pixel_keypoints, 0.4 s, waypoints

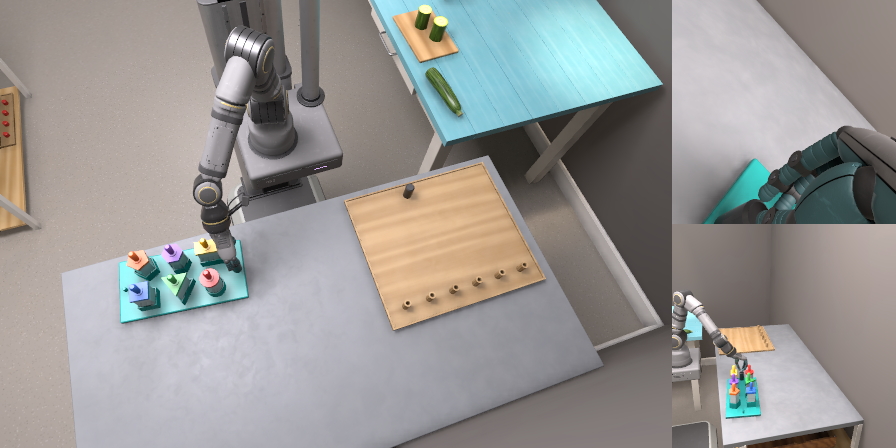R -265 90 1134, -4 41 91, 22 89 -39, 4, tips 13 30 105, 21 47 106, 5 47 106. Base. Camera 1988, 4 -41 -91

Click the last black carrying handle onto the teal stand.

R410494462415505474419543457t500478500i499523499m500524499 B500500500
